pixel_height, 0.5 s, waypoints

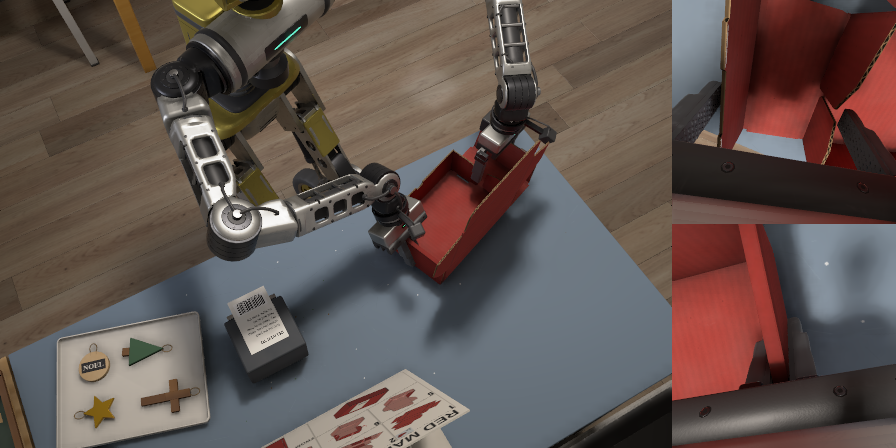R 113 1214 568, 33 89 -31, -67 -1 -74, 9. L 293 1178 778, -4 100 -4, -66 -5 -75, 110. Base. Camera 1235, -3 88 47, 100 4 0

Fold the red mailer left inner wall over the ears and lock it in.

R412258009499500499496 L490169027500500500500 B500500500
